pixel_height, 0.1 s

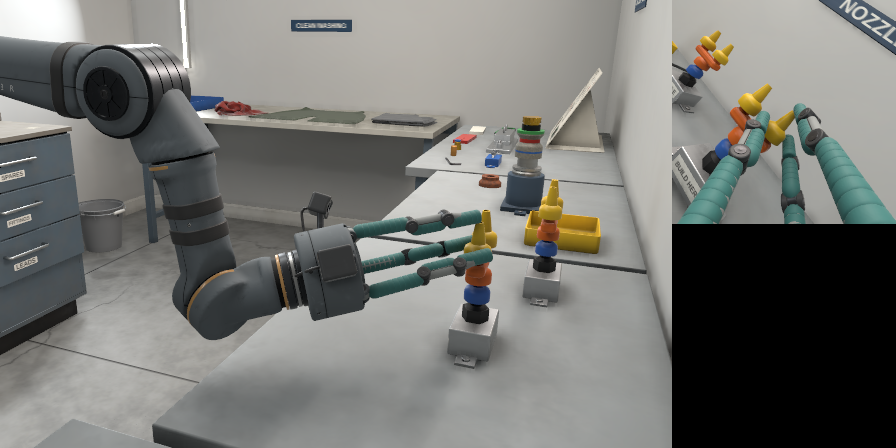R 157 221 654, 97 -18 15, -18 -98 -4, 36. Camera 369, 0 30 95, 100 -1 0

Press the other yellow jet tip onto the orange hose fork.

R470239147499500501464
